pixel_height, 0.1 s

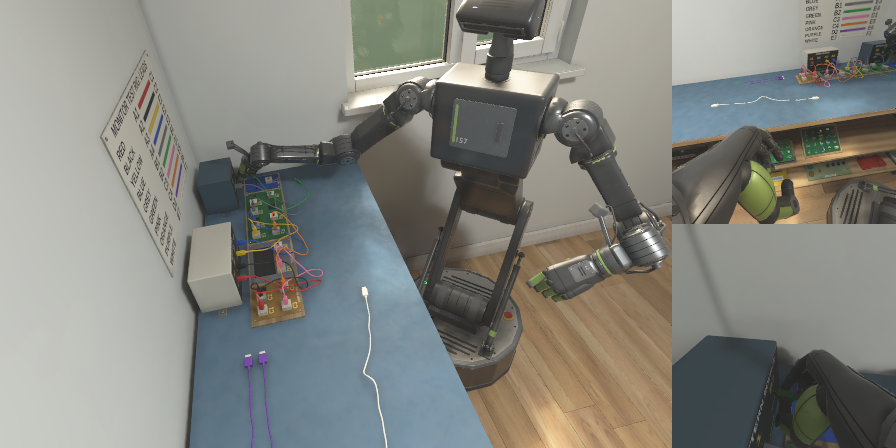R -444 832 1290, -59 81 -2, -4 0 100, 0, tips 15 36 106, 18 57 110, 7 45 63, -10 43 56, -22 41 51. L 416 761 643, -19 86 47, 93 0 37, 15, tips 17 -26 107, 17 -68 108, 7 -44 74, -10 -40 66, -21 -39 60. Base. Camera 898, -6 65 76, 100 9 0

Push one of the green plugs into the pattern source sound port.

R236177068500499501500t507523484i506476481m500500500r500500500l500500500 L539280137500500500501t500500500i500500500m500500499r500500500l500500500 B500500500
